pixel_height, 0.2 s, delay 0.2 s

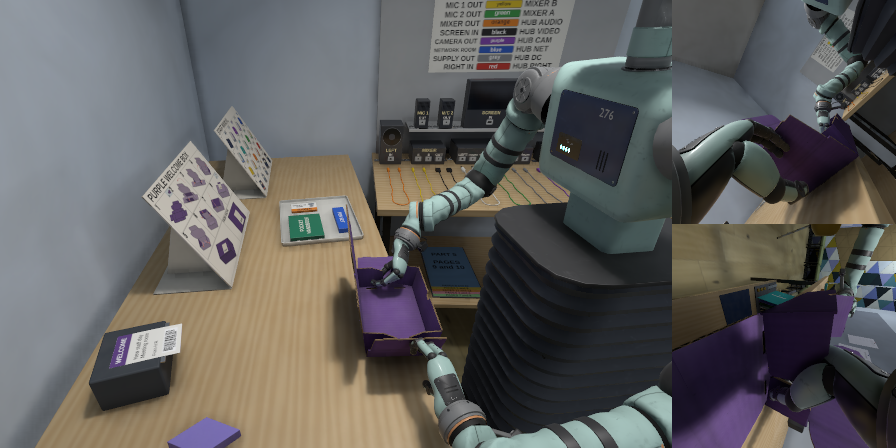R 88 567 733, -75 66 0, 3 3 -100, 0, tips 13 33 104, 18 42 106, 6 43 104. L 139 520 436, -22 64 74, 19 77 -61, 44, tips 13 -11 104, 18 -67 105, 4 -68 105. Base. Camera 590, -1 48 88, 100 2 0

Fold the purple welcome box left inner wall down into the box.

R374282018501500501501t507532481i497476486m498498499 L399334090509525503501t499501500i500500500m500500501 B500500500
